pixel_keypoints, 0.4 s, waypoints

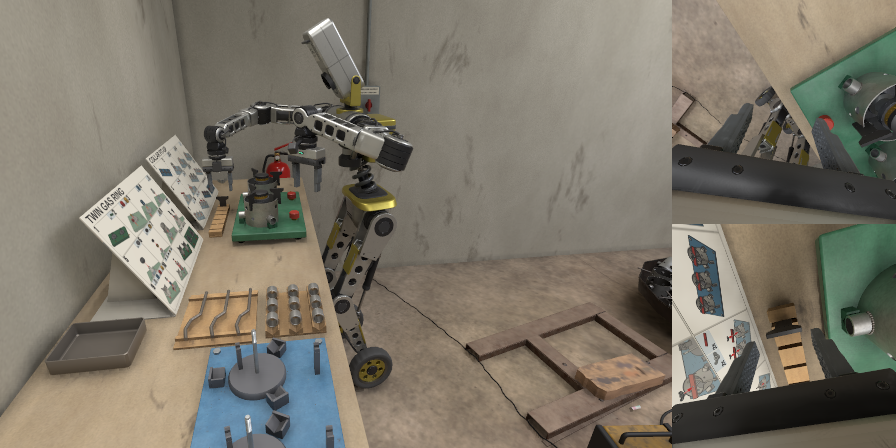R -451 -141 1507, 0 92 40, 99 -6 14, 62. L -90 -121 1199, -1 92 39, -82 -23 53, 71. Base. Camera 571, 1 -92 -40

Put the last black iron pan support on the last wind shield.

R382411509375457508397455509 L469384500 B500500500
